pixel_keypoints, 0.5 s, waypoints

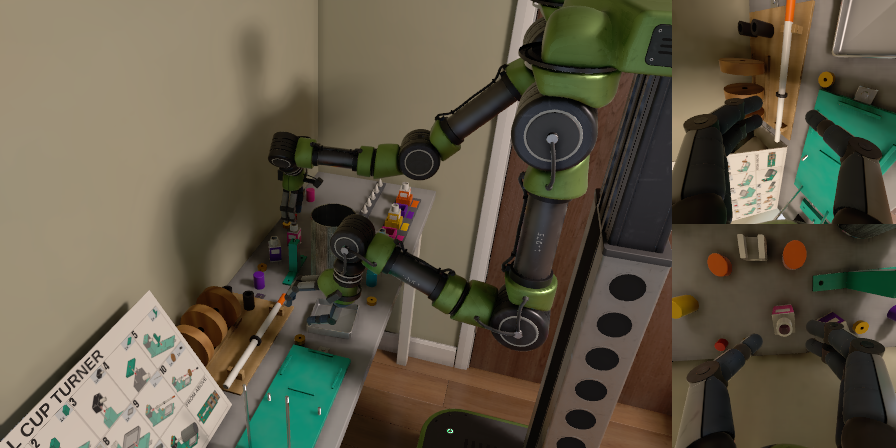R -119 -30 1641, -3 86 50, -28 48 -83, 47, tips 0 -33 146, 12 32 147, -12 31 147. L -73 185 1254, -69 48 55, 66 72 20, 47, tips 0 33 145, 12 -31 147, -12 -31 147. Base. Camera 1751, 2 -85 -53

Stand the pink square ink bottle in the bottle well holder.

R457454520462500521454519517t500500500i500500500m500500500 L503591500477642500454607499t500500500i500499500m500499500
